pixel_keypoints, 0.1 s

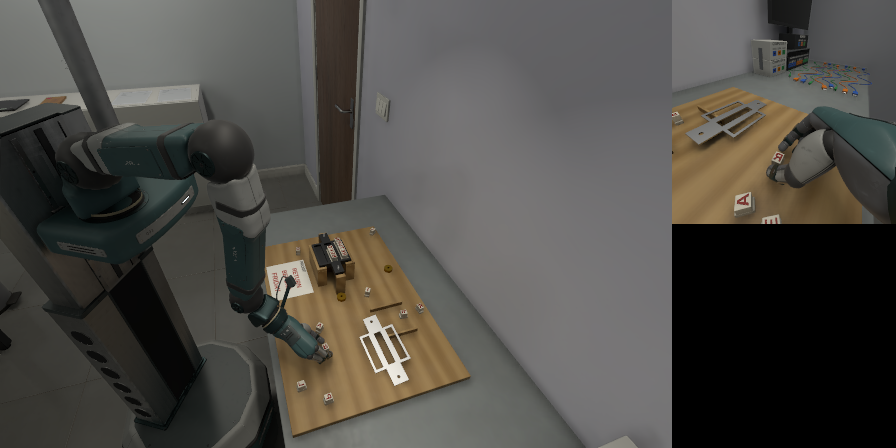R -28 306 807, 52 45 73, 50 53 -69, 15, tips 15 26 124, 15 67 125, 7 44 74. Base. Camera 773, 1 -79 -61

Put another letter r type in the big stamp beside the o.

R457668500483671503492692496t500499500i500500500m500500500 B500500500
